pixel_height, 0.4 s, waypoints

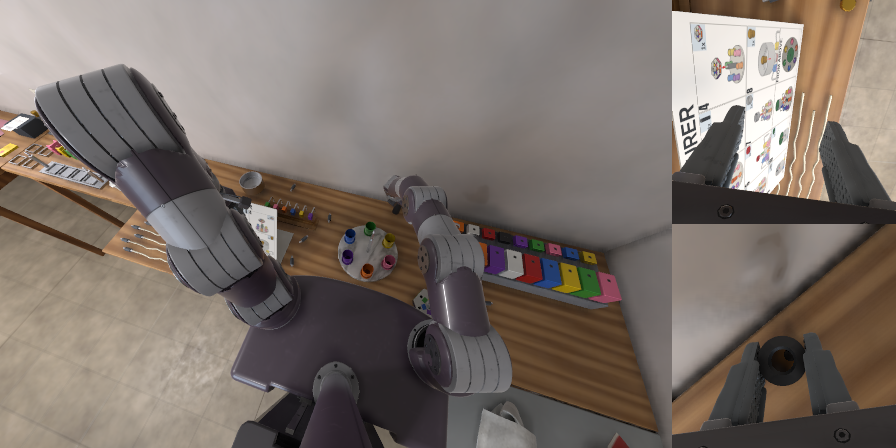R 288 829 581, 35 88 33, 69 0 -73, 33. L -310 590 332, 0 100 0, -36 0 -93, 62. Base. Camera 918, 0 87 49, 100 0 0

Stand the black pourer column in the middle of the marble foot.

R401196149500502500490 L232222329500500500500 B501500500
